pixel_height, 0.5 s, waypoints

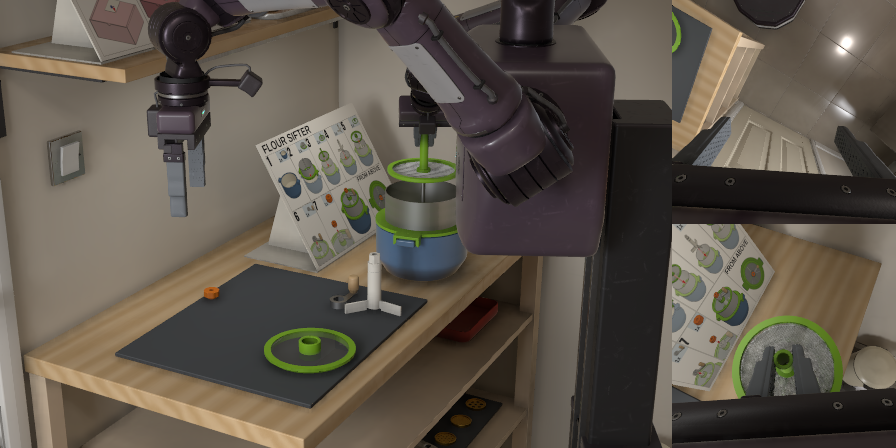R 181 639 2217, 1 79 61, 100 0 -2, 17. L -194 462 1364, 0 100 0, -7 0 -100, 110. Base. Camera 927, 0 35 94, 100 0 0

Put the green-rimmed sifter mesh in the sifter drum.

R422171218500500500484 L187191465500500500500 B500500500
